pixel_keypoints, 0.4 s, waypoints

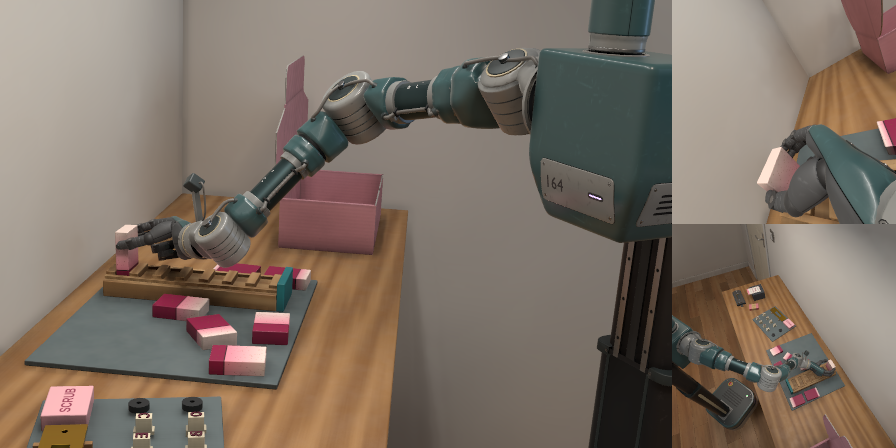R -369 29 1615, -97 21 15, 10 -24 97, 51, tips 16 13 124, 24 79 125, 7 79 125, -10 43 56, -22 41 51. Base. Camera 592, 5 -96 -28

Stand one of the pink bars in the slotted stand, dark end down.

R359507498290533502302519496t500502500i500499500m500499500r500499500l501500501 B500500500
